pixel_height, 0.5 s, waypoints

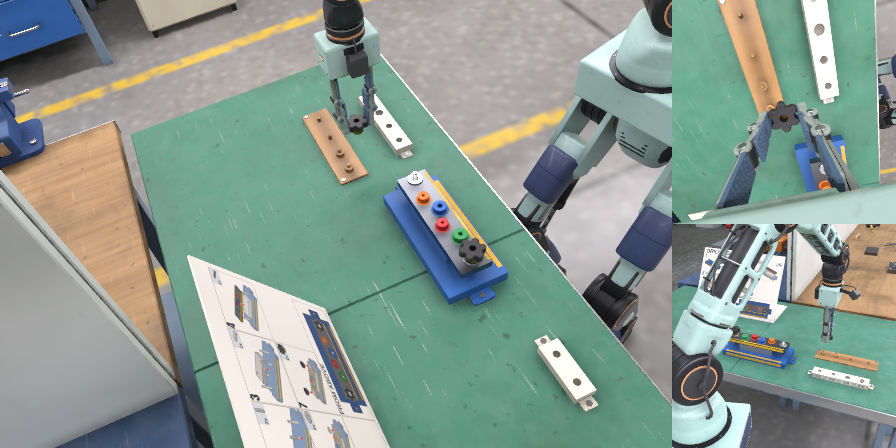R -60 719 820, -1 100 0, 92 1 38, 38. Camera 841, -11 78 62, 99 13 0

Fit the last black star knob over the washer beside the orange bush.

R394139145499500499490
